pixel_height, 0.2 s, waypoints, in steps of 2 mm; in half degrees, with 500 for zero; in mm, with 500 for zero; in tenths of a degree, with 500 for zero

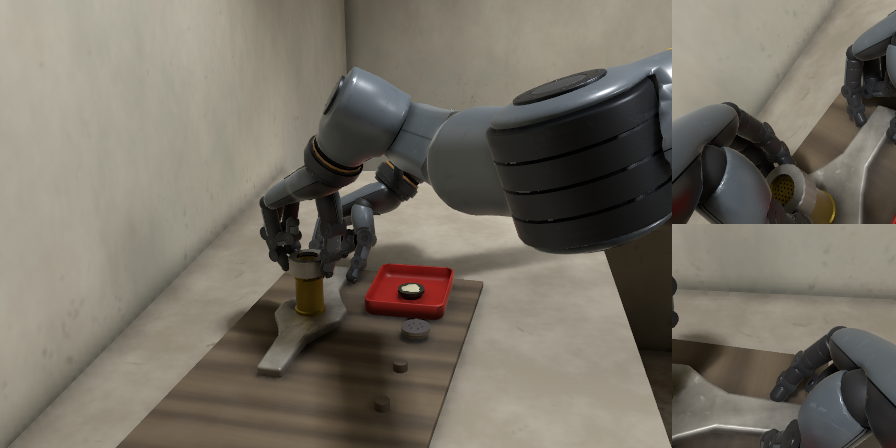R -14 406 927, -19 85 -50, -88 8 47, 14, tips 17 25 124, 25 65 125, 6 45 63, -14 43 56. L -49 340 814, 0 100 -1, 78 -1 -63, 38, tips 17 -18 124, 26 -73 125, 6 -73 125, -13 -40 61. Base. Camera 1230, -1 34 94, 100 4 0

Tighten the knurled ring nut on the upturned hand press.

R337271411500500500486t503526492i498475490m500500500r500500500 L306260444501547499485t501486498i499508499m500507498r500500498 B500500500
